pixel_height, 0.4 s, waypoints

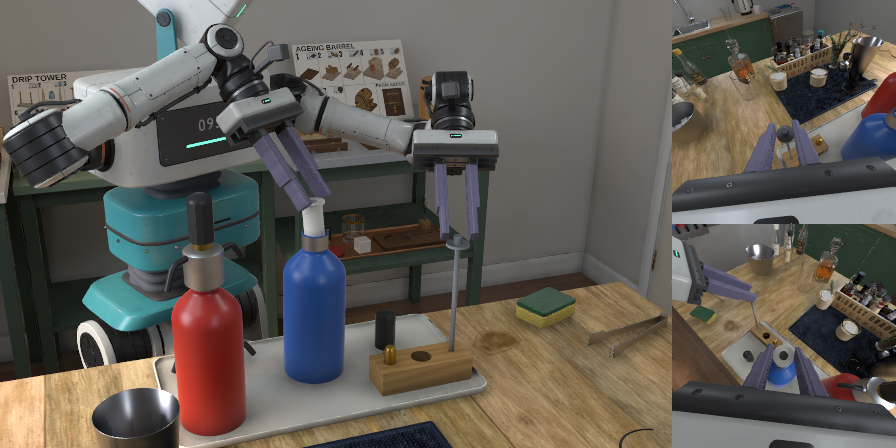R -35 405 1115, 54 76 -37, -58 1 -82, 38. L 182 454 1105, -2 63 -77, -100 0 3, 30. Base. Camera 700, 0 37 93, 100 0 0

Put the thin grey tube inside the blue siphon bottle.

R311220257501499502512 L458228248500500500479 B500500500
